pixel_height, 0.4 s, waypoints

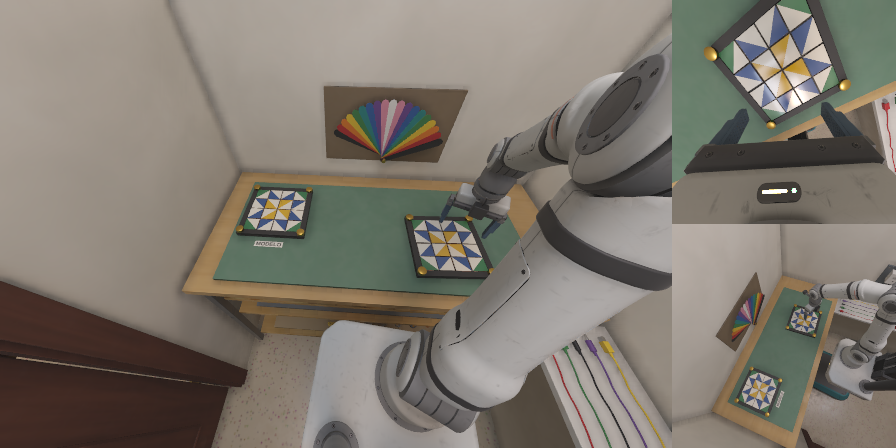R 360 499 391, 0 100 0, 88 0 -48, 106. Base. Camera 672, 0 78 62, 100 0 0

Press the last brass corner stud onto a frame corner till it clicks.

R463225173500500500504 B500500500
